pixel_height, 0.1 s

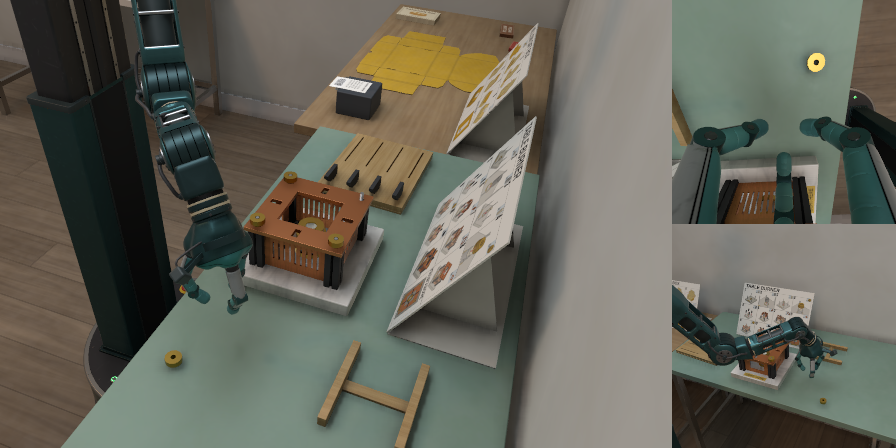R -144 660 642, 1 100 1, -59 -1 81, 42, tips 0 -29 152, 25 15 152, -26 15 152. Base. Camera 768, 3 62 78, 100 -5 0

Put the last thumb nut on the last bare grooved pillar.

R192314091499513500499t500500500i499500500m501500500 B500500500
